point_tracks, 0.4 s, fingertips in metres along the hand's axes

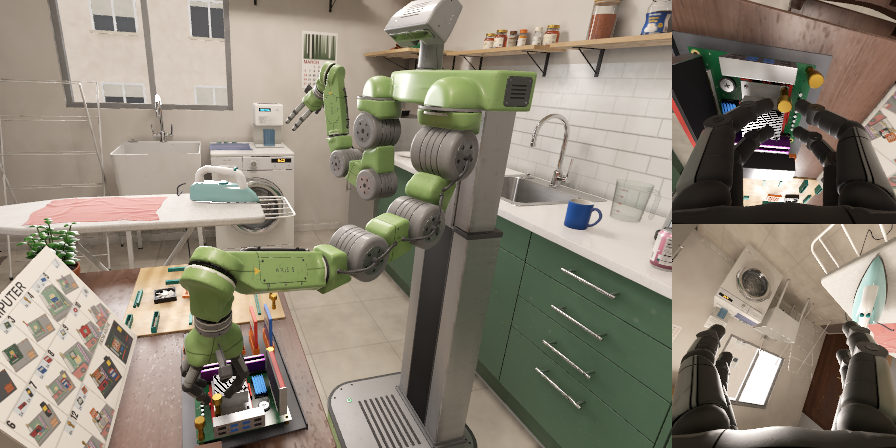R -131 -430 1600, -47 34 81, -56 60 -58, 126, tips 18 -74 147, 18 74 147, -18 74 147, -18 -74 147. L -221 298 734, -12 87 47, -89 11 -44, 23, tips 19 19 146, 18 -20 146, -18 -19 147, -18 19 147. Base. Camera 1381, 4 -94 -34
0: (315.2, 97.0, 1.502)
1: (313.0, 107.2, 1.642)
2: (290.8, 123.3, 1.557)
3 thumb: (0.018, -0.074, 0.147)
4 index: (0.018, 0.074, 0.147)
5 middle: (-0.018, 0.074, 0.147)
6 ring: (-0.018, -0.074, 0.147)
10: (213.0, 337.3, 0.678)
11: (202.2, 389.3, 0.725)
12: (226.2, 382.5, 0.744)
13 thumb: (0.019, 0.019, 0.146)
14 index: (0.018, -0.020, 0.146)
15 middle: (-0.018, -0.019, 0.147)
16 ring: (-0.018, 0.019, 0.147)
base: (0.000, 0.000, 0.000)

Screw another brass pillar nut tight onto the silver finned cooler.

0: (315.2, 97.0, 1.502)
1: (313.1, 107.1, 1.642)
2: (290.8, 123.3, 1.557)
10: (213.6, 303.9, 0.720)
11: (200.5, 358.8, 0.756)
12: (221.4, 348.5, 0.788)
13 thumb: (0.019, 0.020, 0.146)
14 index: (0.018, -0.020, 0.147)
15 middle: (-0.018, -0.021, 0.147)
16 ring: (-0.018, 0.020, 0.147)
